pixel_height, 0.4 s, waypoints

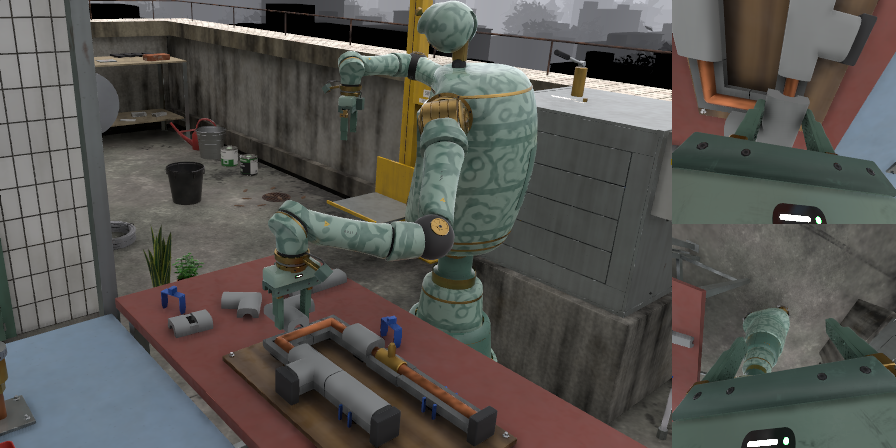R 56 463 2034, 0 100 0, 27 0 96, 110. L -69 653 1153, 0 100 2, -80 1 -60, 51. Base. Camera 768, 1 36 93, 100 -3 0

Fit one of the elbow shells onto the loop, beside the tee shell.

R348131305 L291328096498496500496 B500500500
